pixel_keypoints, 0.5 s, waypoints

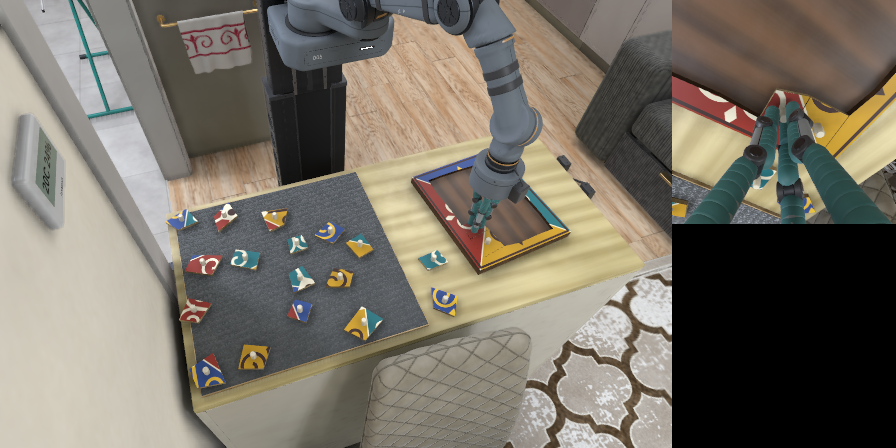R 333 0 1095, -1 63 78, 99 -10 10, 10. Base. Camera 921, 0 -59 -81

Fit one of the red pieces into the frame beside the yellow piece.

R652448501629501500647498501 B500500500
